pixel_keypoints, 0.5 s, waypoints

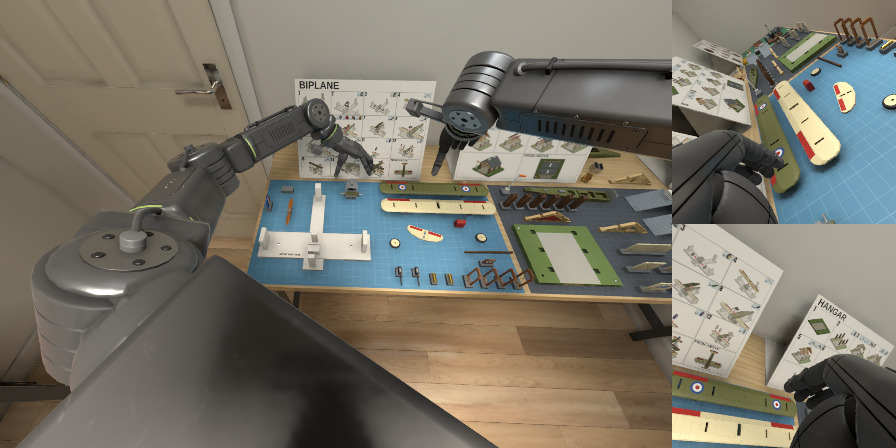R 222 -139 501, 0 55 83, 54 -70 47, 81, tips 13 -10 103, 18 89 104, 3 90 105, -11 90 102, -24 88 86. L 50 -152 724, 7 63 77, -100 6 5, 81, tips 13 10 103, 18 -89 104, 3 -90 105, -11 -90 102, -24 -88 86. Base. Head 32 56. Camera 1429, 0 -55 -83

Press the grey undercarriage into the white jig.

R632313499597420500613378499 L519361500500411509532413512 B500500500
